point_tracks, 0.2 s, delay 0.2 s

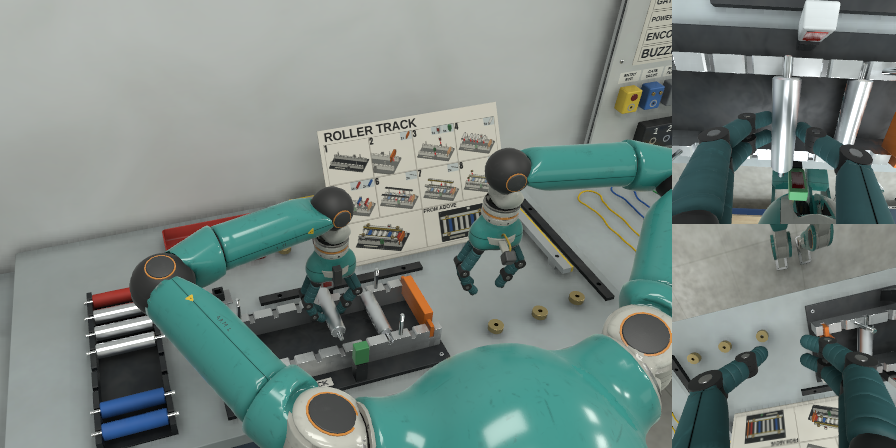R 266 102 1214, -1 79 62, -99 8 -12, 35, tips 0 -26 145, 12 26 146, -12 26 146. L -11 158 1268, -2 78 62, 95 -18 25, 22, tips 0 20 145, 12 -19 146, -12 -19 146. Base. Camera 1003, 0 -78 -62
0: (495.7, 227.4, 1.140)
1: (500.0, 279.2, 1.217)
2: (470.0, 281.9, 1.210)
3: (0.000, -0.026, 0.145)
4: (0.012, 0.026, 0.146)
5: (-0.012, 0.026, 0.146)
10: (330.1, 259.6, 1.194)
11: (340.1, 305.8, 1.274)
12: (318.4, 310.6, 1.263)
13: (0.000, 0.020, 0.145)
14: (0.012, -0.019, 0.146)
15: (-0.012, -0.019, 0.146)
base: (0.000, 0.000, 0.000)

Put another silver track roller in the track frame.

0: (495.7, 227.4, 1.140)
1: (499.9, 279.2, 1.217)
2: (470.0, 281.9, 1.210)
3: (0.000, -0.027, 0.145)
4: (0.012, 0.025, 0.146)
5: (-0.012, 0.025, 0.146)
10: (329.9, 263.7, 1.199)
11: (336.3, 310.0, 1.277)
12: (322.3, 313.2, 1.271)
13: (0.000, 0.005, 0.139)
14: (0.012, -0.006, 0.142)
15: (-0.012, -0.009, 0.142)
